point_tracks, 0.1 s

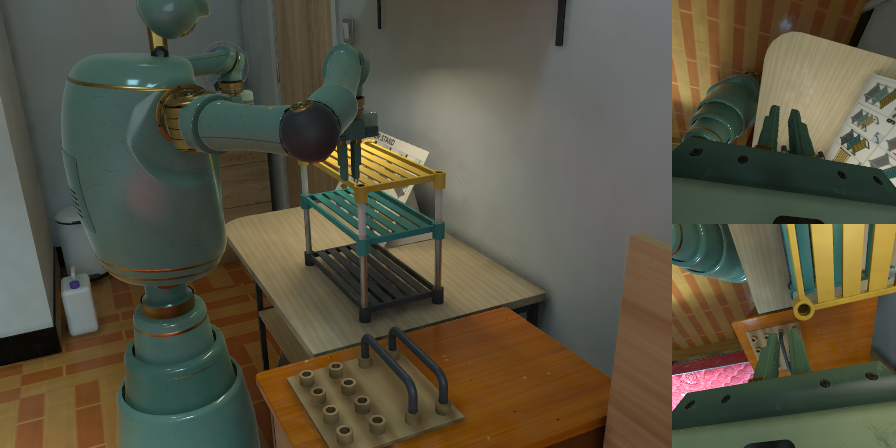R 28 -102 1279, 4 94 34, 92 -17 35, 14. L -297 -273 1901, 6 93 35, 92 -19 34, 14. Base. Camera 714, -5 -93 -35
0: (346.7, 112.9, 1.238)
1: (341.3, 173.5, 1.273)
2: (356.4, 171.0, 1.285)
10: (231.5, 91.6, 1.859)
11: (241.6, 131.2, 1.907)
12: (230.7, 132.7, 1.895)
base: (0.000, 0.000, 0.000)

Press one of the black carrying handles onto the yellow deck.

0: (353.2, 128.9, 1.199)
1: (347.9, 190.9, 1.234)
2: (363.6, 188.2, 1.246)
10: (231.6, 91.6, 1.859)
11: (241.6, 131.2, 1.907)
12: (230.7, 132.7, 1.895)
